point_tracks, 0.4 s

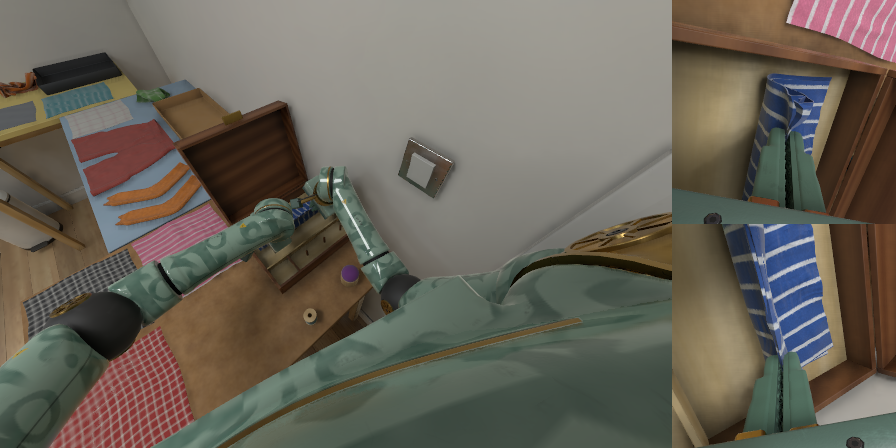R -70 -55 718, -32 19 93, -58 -81 -4, 2. L -194 32 654, -33 19 93, -57 -82 -4, 2. Base. Camera 619, 0 -57 -82
0: (323.3, 194.1, 0.607)
1: (315.0, 208.5, 0.719)
2: (310.9, 202.8, 0.718)
10: (270.6, 227.2, 0.543)
11: (265.8, 231.1, 0.654)
12: (270.3, 237.3, 0.654)
base: (0.000, 0.000, 0.000)

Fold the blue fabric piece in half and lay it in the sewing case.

0: (327.9, 201.8, 0.613)
1: (318.8, 214.8, 0.725)
2: (315.1, 209.5, 0.724)
10: (276.3, 235.7, 0.549)
11: (270.7, 238.3, 0.660)
12: (274.9, 244.1, 0.660)
